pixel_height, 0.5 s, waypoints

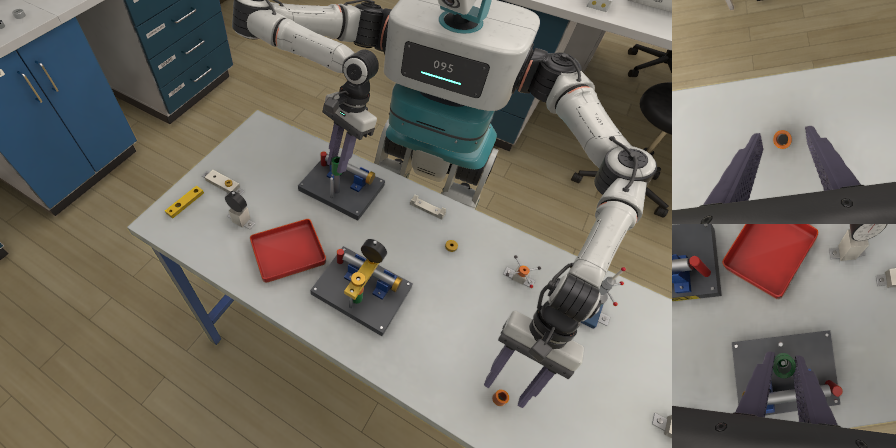R 4 829 774, -19 97 -18, -67 0 74, 26. L 337 901 240, -20 93 -32, -84 0 54, 58. Base. Camera 959, 0 82 58, 100 0 0

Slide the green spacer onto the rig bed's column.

R336176080501500500474 L506388059500500500500 B500500500
